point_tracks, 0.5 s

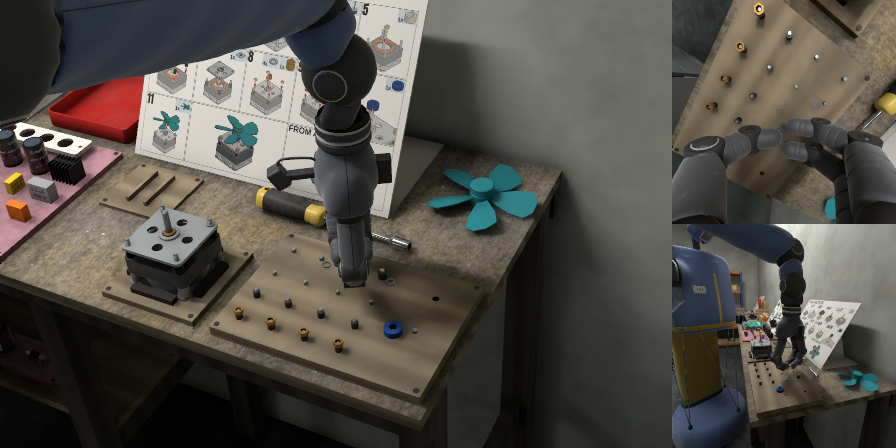R 20 51 1125, 6 79 61, -5 -61 79, 2, tips 0 -14 159, 15 13 161, -15 9 159. Camera 766, -7 -78 -62
0: (345.9, 183.3, 1.051)
1: (352.3, 272.0, 1.116)
2: (351.1, 260.0, 1.133)
3: (0.000, -0.014, 0.159)
4: (0.015, 0.013, 0.161)
5: (-0.015, 0.009, 0.159)

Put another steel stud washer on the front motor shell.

0: (335.2, 171.4, 1.041)
1: (342.0, 261.5, 1.106)
2: (341.8, 250.4, 1.122)
3: (0.000, -0.012, 0.157)
4: (0.015, 0.010, 0.159)
